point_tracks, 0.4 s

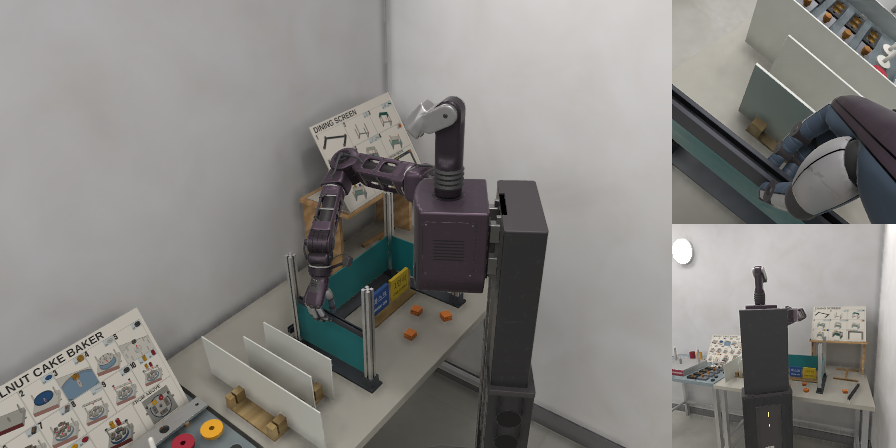R -17 245 1534, 37 74 56, -52 66 -54, 8, tips 13 27 105, 18 48 105, 3 47 105, -10 46 102, -23 44 92. Base. Camera 1157, -7 -87 -50
0: (311.3, 283.6, 1.467)
1: (331.5, 310.1, 1.541)
2: (325.9, 318.0, 1.526)
3: (0.013, 0.027, 0.105)
4: (0.018, 0.048, 0.105)
5: (0.003, 0.047, 0.105)
6: (-0.010, 0.046, 0.102)
7: (-0.023, 0.044, 0.092)
base: (0.000, 0.000, 0.000)

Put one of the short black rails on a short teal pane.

0: (315.5, 280.2, 1.475)
1: (331.6, 311.2, 1.543)
2: (327.5, 316.2, 1.531)
3: (0.013, 0.042, 0.100)
4: (0.017, 0.041, 0.102)
5: (0.004, 0.043, 0.103)
6: (-0.011, 0.044, 0.101)
